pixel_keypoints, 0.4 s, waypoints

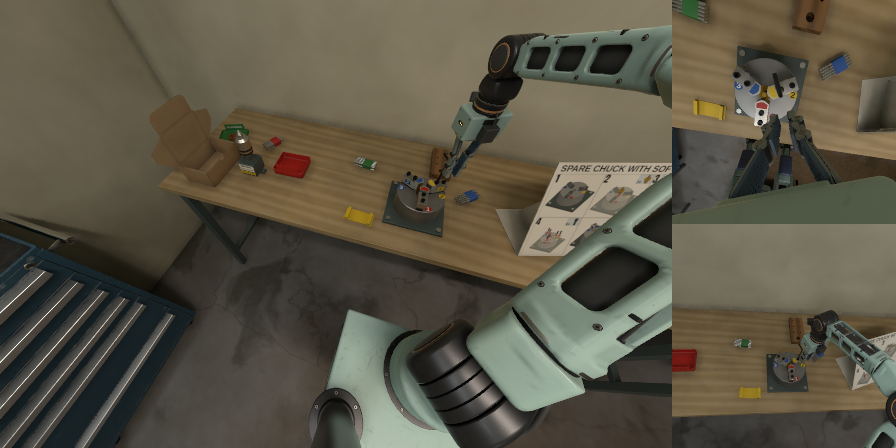R 338 -157 649, 2 54 84, 99 -13 6, 15. Base. Camera 1517, 0 -55 -84

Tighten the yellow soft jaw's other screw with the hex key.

R619349539598404534605403534 B500500500
